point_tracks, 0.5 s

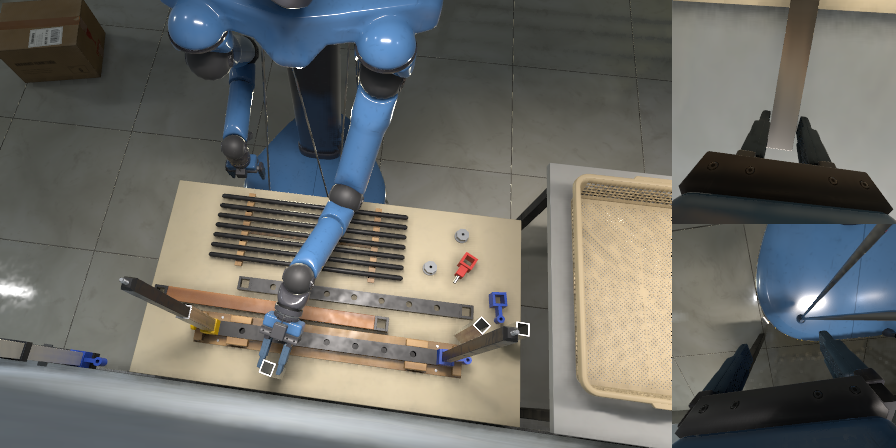R -307 -175 1688, 2 27 96, 100 5 -4, 94. L -159 344 1172, -31 95 3, 94 31 -13, 38. Base. Camera 2010, -2 -33 -94
0: (240.2, 159.6, 1.572)
1: (231.4, 172.5, 1.690)
2: (263.6, 173.9, 1.685)
10: (284.8, 317.8, 1.168)
11: (280.9, 368.4, 1.168)
12: (258.8, 360.1, 1.175)
base: (0.000, 0.000, 0.000)

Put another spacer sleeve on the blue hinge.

10: (283.6, 316.4, 1.146)
11: (272.3, 365.2, 1.149)
12: (264.5, 362.3, 1.152)
